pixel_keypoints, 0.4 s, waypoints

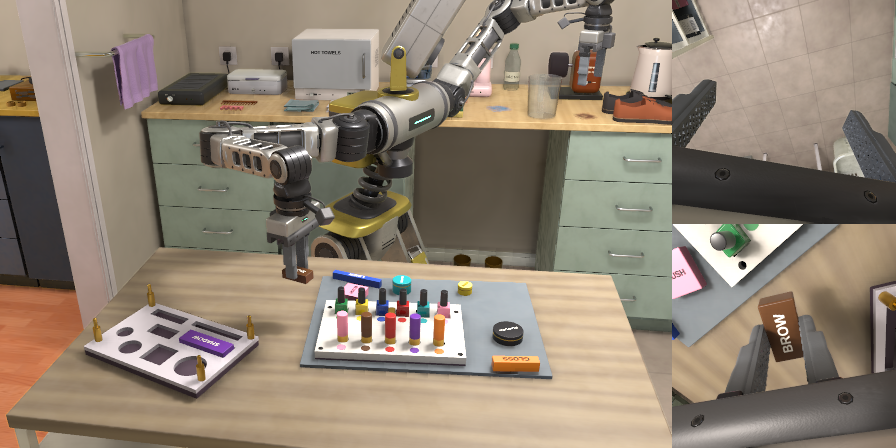R -74 84 1310, 3 91 42, -52 37 -77, 27. L 668 -388 1801, 2 91 41, 61 -34 71, 110. Base. Camera 738, -2 -91 -42

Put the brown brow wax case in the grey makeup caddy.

R375486473388567473373582475 L758209500
